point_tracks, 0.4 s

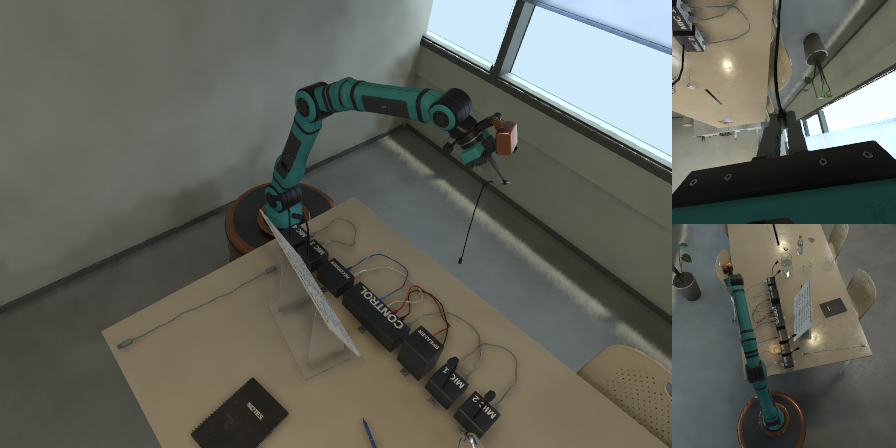R 428 -119 1101, 62 76 20, 51 -58 63, 10. Base. Camera 1929, 7 -70 -71
0: (472.2, 141.4, 1.077)
1: (495.7, 180.8, 1.091)
2: (498.8, 174.8, 1.110)
base: (0.000, 0.000, 0.000)

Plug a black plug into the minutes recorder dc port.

0: (501.8, 159.6, 1.056)
1: (527.1, 197.4, 1.074)
2: (528.5, 193.1, 1.087)
